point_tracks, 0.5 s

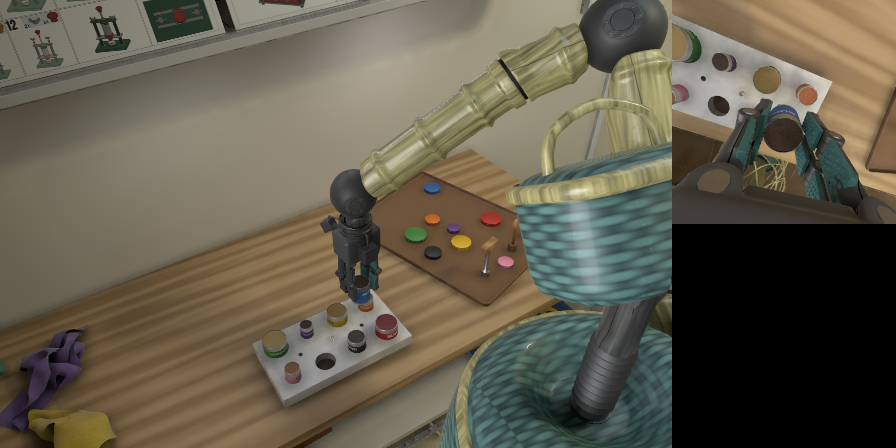R 48 122 1118, 7 77 63, 83 -40 39, 39. Camera 949, -7 -78 -63
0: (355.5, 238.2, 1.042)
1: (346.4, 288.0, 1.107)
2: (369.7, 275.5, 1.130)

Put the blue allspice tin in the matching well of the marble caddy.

0: (320.8, 286.0, 0.999)
1: (315.1, 334.1, 1.064)
2: (336.0, 322.6, 1.084)
